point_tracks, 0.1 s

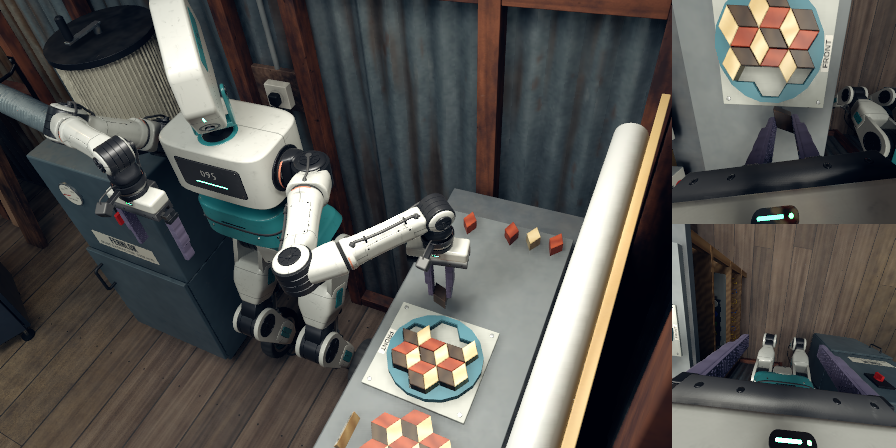R -381 46 1301, 16 68 71, -87 -24 43, 128. L 241 152 1351, 16 67 72, -94 -11 32, 30. Base. Camera 2073, -16 -68 -71
0: (142.2, 205.6, 1.215)
1: (189.0, 252.4, 1.269)
2: (139.6, 235.1, 1.333)
10: (437.6, 255.8, 1.264)
11: (428.8, 287.2, 1.359)
12: (450.3, 290.3, 1.343)
base: (0.000, 0.000, 0.000)

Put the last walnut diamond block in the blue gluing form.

0: (142.2, 205.6, 1.215)
1: (189.1, 252.4, 1.269)
2: (139.7, 235.1, 1.333)
10: (436.1, 273.0, 1.234)
11: (429.0, 305.8, 1.324)
12: (447.3, 306.2, 1.315)
